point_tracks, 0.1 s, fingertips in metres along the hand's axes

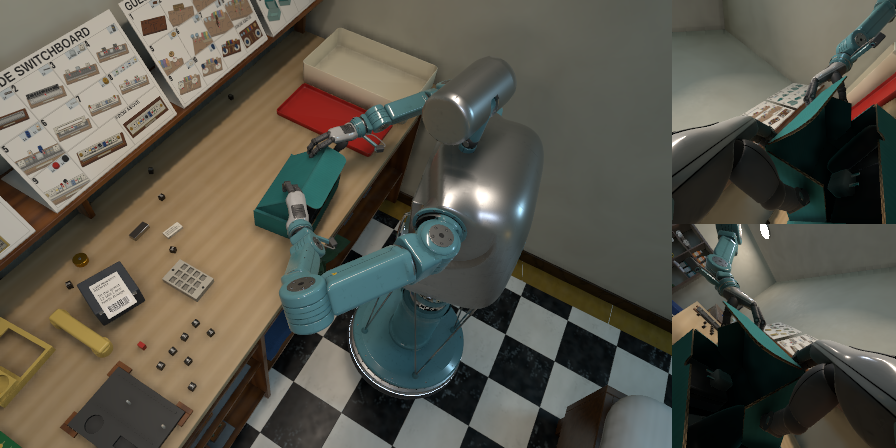R -53 -212 1459, -70 60 38, -53 -9 -84, 57, tips 14 10 124, 21 83 126, 4 81 126. L -130 -62 1344, -33 -13 93, 8 98 16, 59, tips 16 -10 124, 21 -84 126, 4 -84 126. Base. Camera 2017, 8 -58 -81
0: (345.4, 128.6, 1.414)
1: (324.6, 157.4, 1.491)
2: (310.8, 152.1, 1.427)
3 thumb: (0.014, 0.010, 0.124)
4 index: (0.021, 0.083, 0.126)
5 middle: (0.004, 0.081, 0.126)
10: (300.5, 205.2, 1.232)
11: (290.7, 215.0, 1.350)
12: (288.0, 187.6, 1.337)
13 thumb: (0.016, -0.010, 0.124)
14 index: (0.021, -0.084, 0.126)
15 middle: (0.004, -0.084, 0.126)
base: (0.000, 0.000, 0.000)

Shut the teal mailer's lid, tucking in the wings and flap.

0: (345.5, 126.6, 1.413)
1: (324.6, 155.4, 1.490)
2: (311.0, 150.2, 1.426)
3 thumb: (0.014, 0.011, 0.124)
4 index: (0.021, 0.082, 0.126)
5 middle: (0.004, 0.082, 0.126)
10: (300.4, 205.1, 1.232)
11: (290.8, 214.7, 1.350)
12: (288.0, 187.6, 1.337)
13 thumb: (0.017, -0.012, 0.124)
